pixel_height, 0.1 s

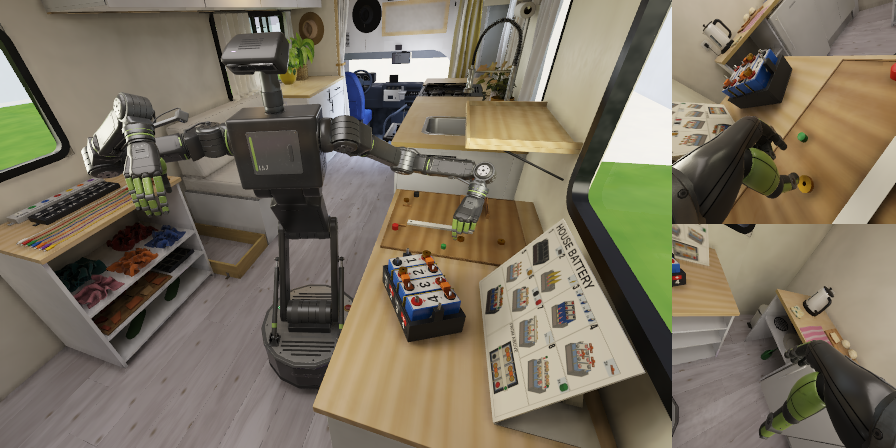R -446 343 659, -1 100 0, 33 0 -95, 96, tips 15 -12 123, 21 106 124, 4 106 125, -13 107 122, -28 104 102. L 395 663 881, 0 100 -1, 66 1 75, 24, tips 15 -20 125, 15 -74 126, 6 -44 74, -10 -40 66, -21 -39 60. Base. Camera 726, -4 56 83, 100 7 0

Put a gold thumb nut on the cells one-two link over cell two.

R165198382t500500500 L461232046501493500501t500500500i500500500m500500500r500500499l500500500 B500500500
